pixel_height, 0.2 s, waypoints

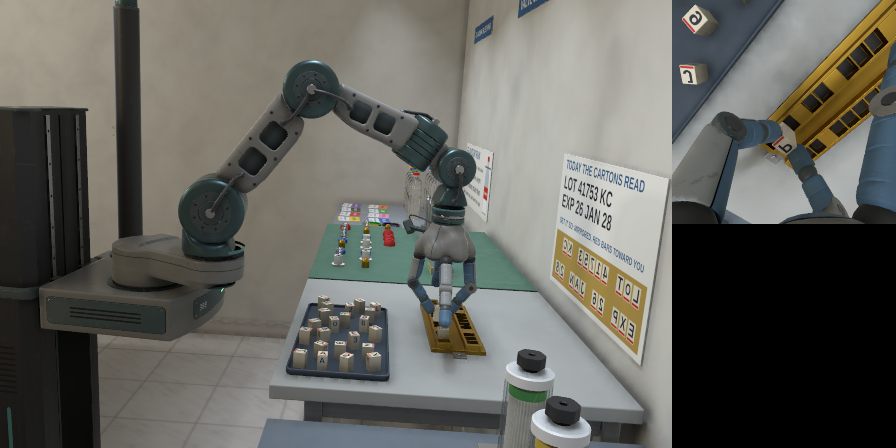R 212 363 1093, -1 100 0, 99 1 -10, 17, tips 0 -17 157, 120 0 142, 0 18 158, -120 0 142. Base. Camera 437, 1 19 98, 100 -5 0

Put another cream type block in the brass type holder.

R443306070500495499485t500502499i500500500m500496499r500500500 B500500500
